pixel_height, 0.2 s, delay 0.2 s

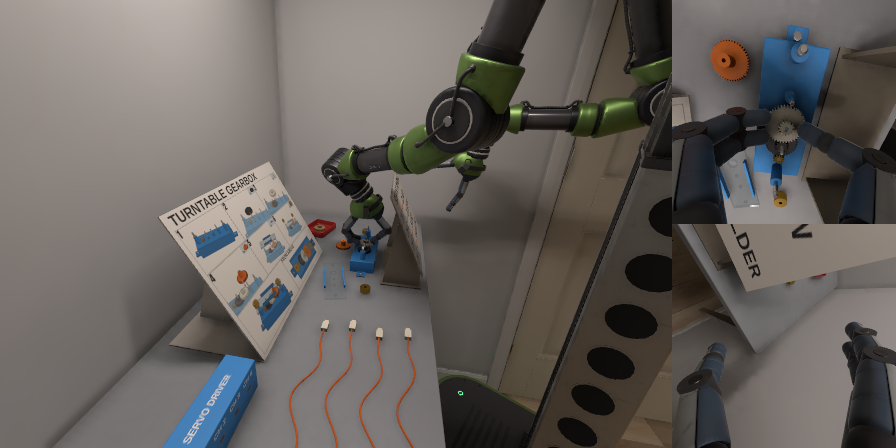R 310 271 921, -63 71 31, -63 -71 32, 126, tips 0 -75 146, 12 74 147, -12 74 147. L 88 396 789, 2 99 10, 99 -1 -14, 26, tips 0 22 129, 12 -21 130, -12 -21 131. Base. Camera 443, 0 39 92, 100 -1 0

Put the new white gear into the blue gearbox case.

Rt500500500m500500500 L364242046500500500510t500507500i500494500m500494500 B500500500
